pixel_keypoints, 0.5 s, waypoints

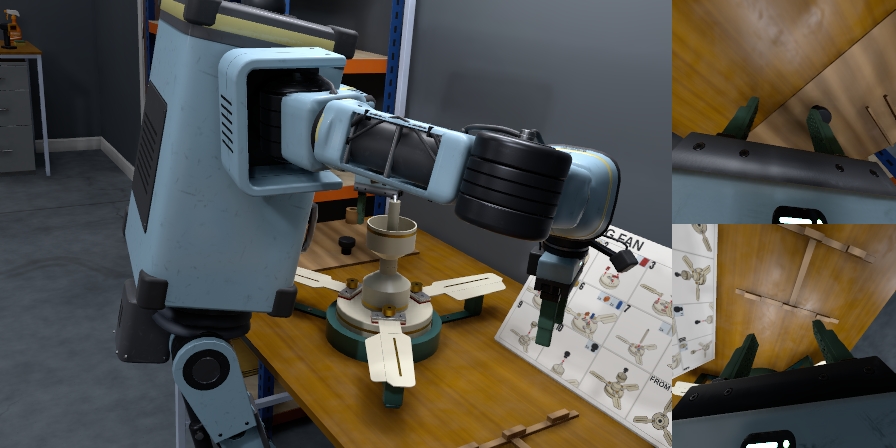R 318 151 1018, -6 94 34, -49 26 -83, 74. L 95 -5 1660, -8 95 30, -90 -20 38, 65. Base. Camera 668, 6 -94 -34

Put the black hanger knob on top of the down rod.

R726538500719631502704669498 L515437546498501544525509549 B500500500
